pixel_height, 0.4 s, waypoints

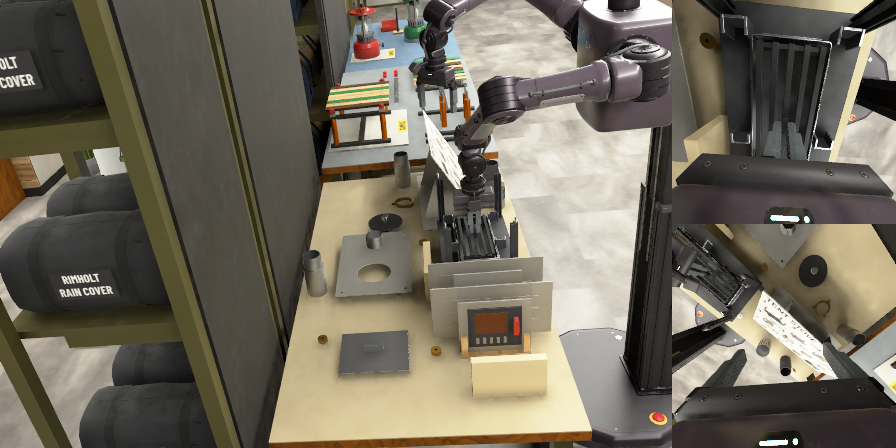R 226 671 1896, 0 100 0, -69 0 72, 110. L 274 945 1595, 0 100 0, 100 0 -8, 8. Base. Camera 1061, -7 48 87, 99 14 0

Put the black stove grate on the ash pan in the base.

R437105390 L473227117500500500518 B500500500
